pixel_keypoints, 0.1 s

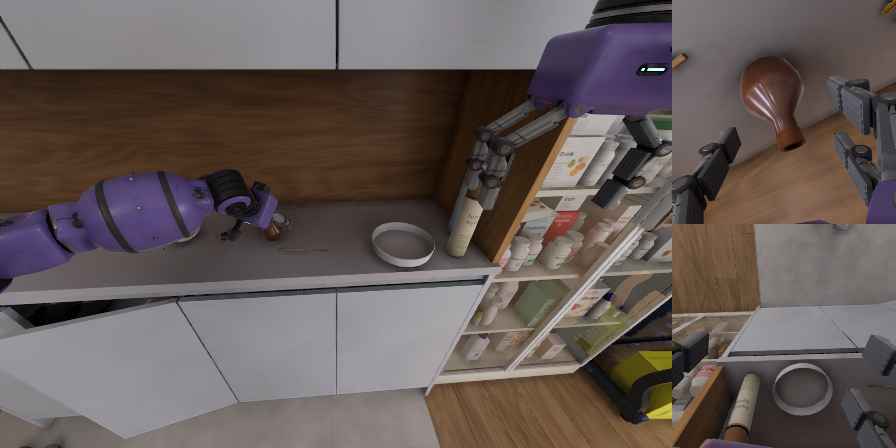R 251 -29 284, 0 83 56, -98 -10 15, 128. L -193 -16 683, 6 19 98, -95 -30 12, 89. Camera 435, 0 -83 -56

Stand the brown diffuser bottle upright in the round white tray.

R761298500 L420484514420490512453506512
